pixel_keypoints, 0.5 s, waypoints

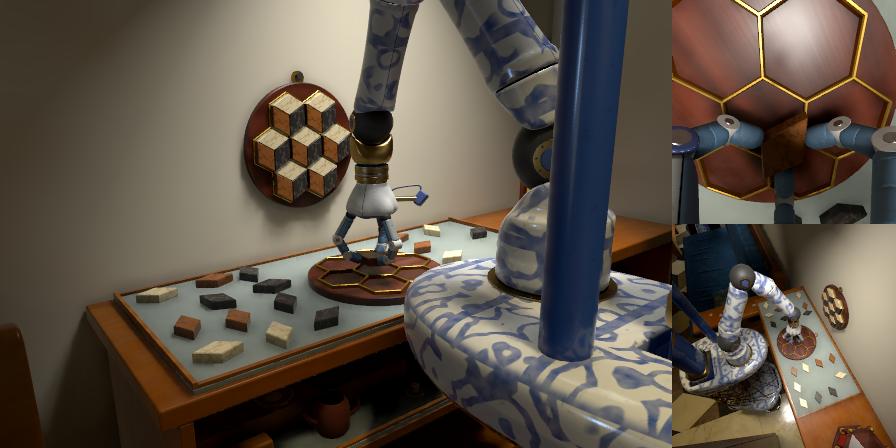R 67 69 1014, 2 97 25, -42 23 -88, 38, tips 0 -27 132, 23 14 132, -22 13 132. Base. Camera 374, -3 -97 -25

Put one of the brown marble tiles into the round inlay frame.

R535471505540560498531571511t500504499i497496498m504498498 B500500500
